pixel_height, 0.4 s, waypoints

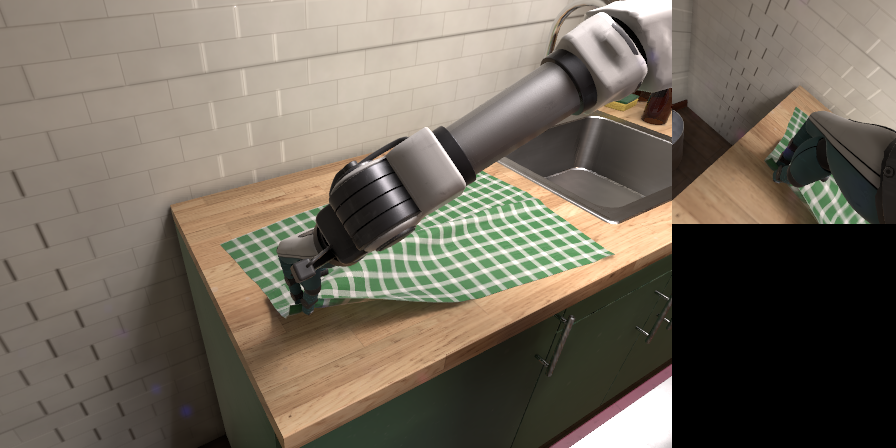R -44 452 459, 0 100 0, -61 0 79, 0, tips 16 39 126, 19 52 126, 6 45 63, -10 43 56. Camera 555, 0 57 82, 100 0 0

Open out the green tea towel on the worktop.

R317362051500506500500t501522492i502482492m500500500r500500500
